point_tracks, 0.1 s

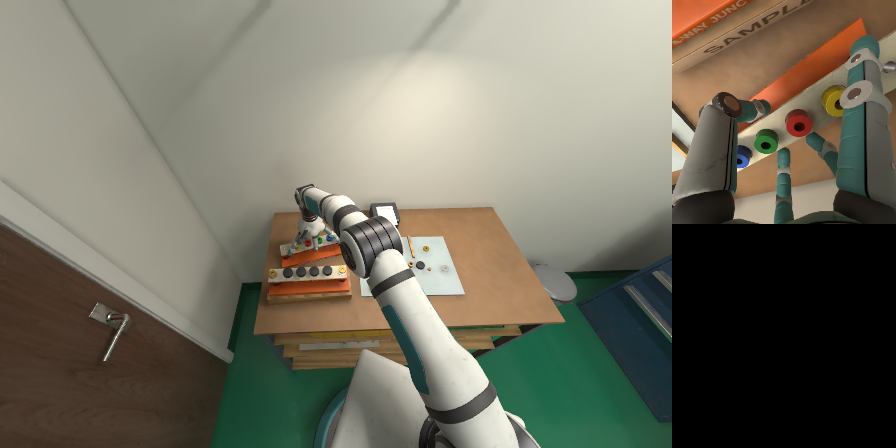R -94 72 998, 1 66 75, -29 -72 63, 60, tips 0 -39 146, 102 -35 138, 22 30 146, -22 30 147, -101 -34 139. Base. Camera 1738, 0 -65 -76
0: (309.8, 221.0, 0.908)
1: (314.6, 247.8, 0.973)
2: (310.1, 233.1, 1.024)
3: (0.000, -0.039, 0.146)
4: (0.102, -0.035, 0.138)
5: (0.022, 0.030, 0.146)
6: (-0.022, 0.030, 0.147)
7: (-0.101, -0.034, 0.139)
base: (0.000, 0.000, 0.000)

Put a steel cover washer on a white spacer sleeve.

0: (309.7, 220.0, 0.903)
1: (314.9, 248.4, 0.963)
2: (309.6, 231.0, 1.023)
3: (0.000, -0.045, 0.146)
4: (0.110, -0.036, 0.131)
5: (0.027, 0.037, 0.146)
6: (-0.027, 0.037, 0.146)
7: (-0.110, -0.036, 0.132)
